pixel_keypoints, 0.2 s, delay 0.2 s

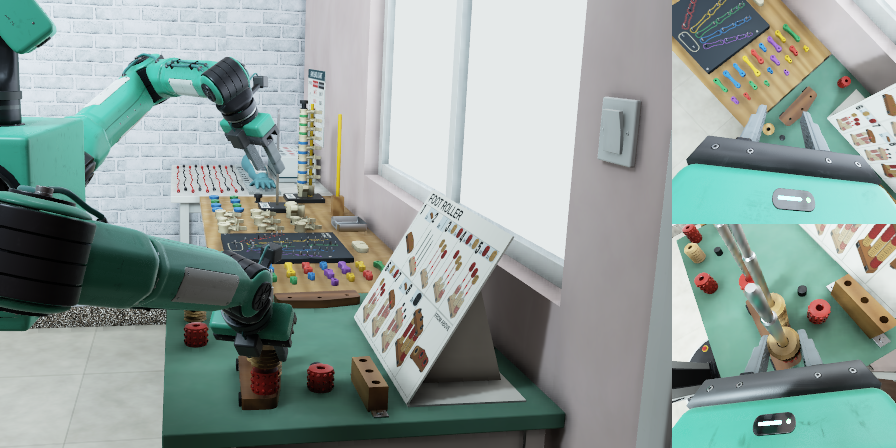R -105 191 1242, 11 54 83, 98 8 -18, 41. L -139 -121 1692, 35 72 59, 75 16 -64, 51. Camera 523, 3 -98 -20

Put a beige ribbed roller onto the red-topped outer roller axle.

R414637501407687502452694500 L408341500
